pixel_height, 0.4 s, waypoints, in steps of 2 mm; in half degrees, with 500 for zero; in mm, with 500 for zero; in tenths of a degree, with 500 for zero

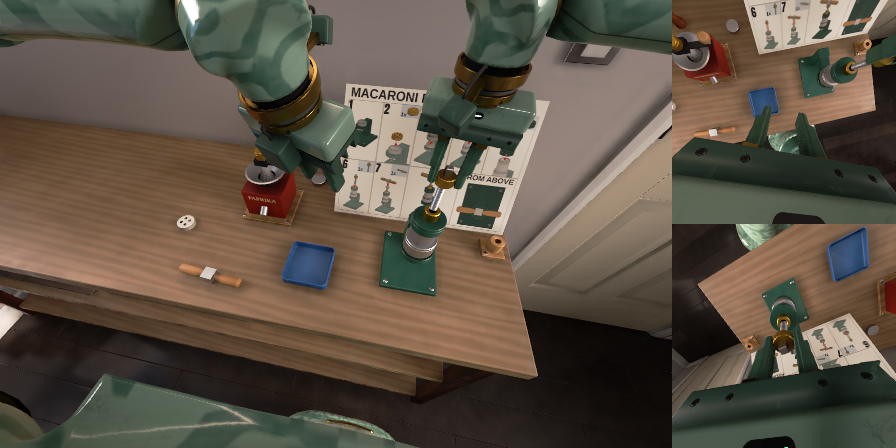R 160 262 297, 1 100 1, -92 1 39, 27. L -17 241 274, 21 94 29, 81 0 -58, 35. Base. Camera 1382, 0 78 62, 100 0 0

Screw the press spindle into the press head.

R444178557500500500485 L322174571
